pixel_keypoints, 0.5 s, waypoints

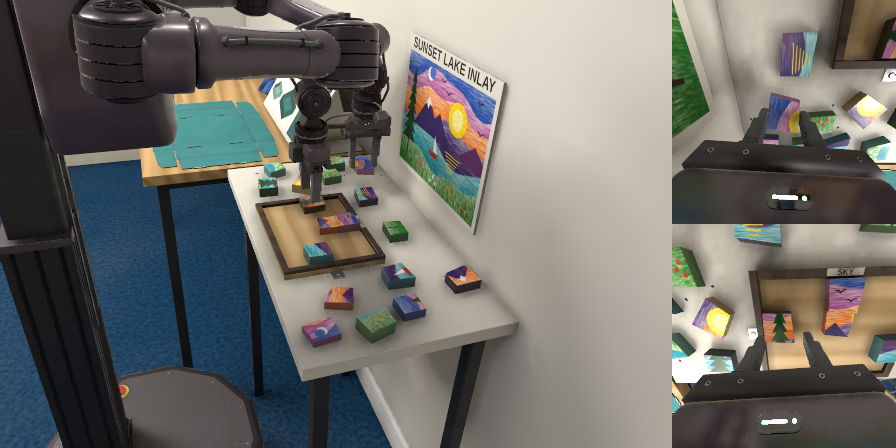R -56 -75 1215, -4 85 53, 37 50 -78, 54. L 66 -151 1347, -3 85 53, -97 9 -21, 44. Base. Camera 1445, 4 -85 -53

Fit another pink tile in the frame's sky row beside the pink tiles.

R522426372511493385527525373 L527360404511437408534433410 B500500500
